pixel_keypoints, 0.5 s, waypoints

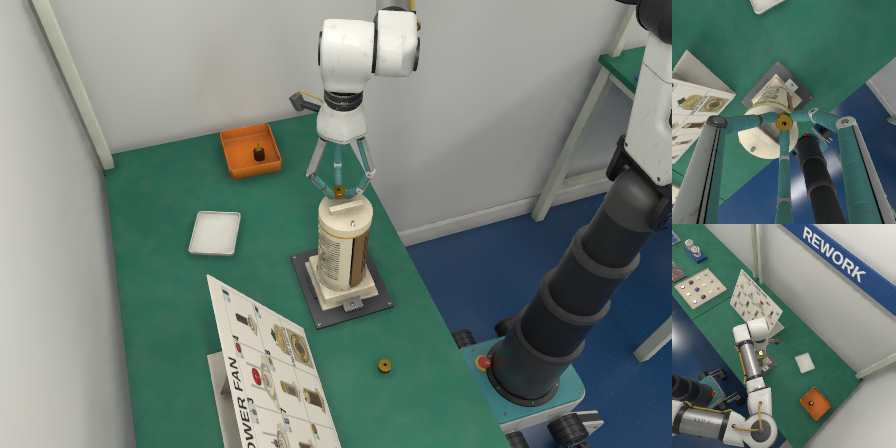R 6 -62 987, -3 63 77, 83 -42 37, 19, tips 0 -16 199, 14 8 199, -13 8 199. Base. Camera 979, 3 -63 -78

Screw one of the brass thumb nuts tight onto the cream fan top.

R504374500497443511508452488t500515494i476489491m520487491 B500500500
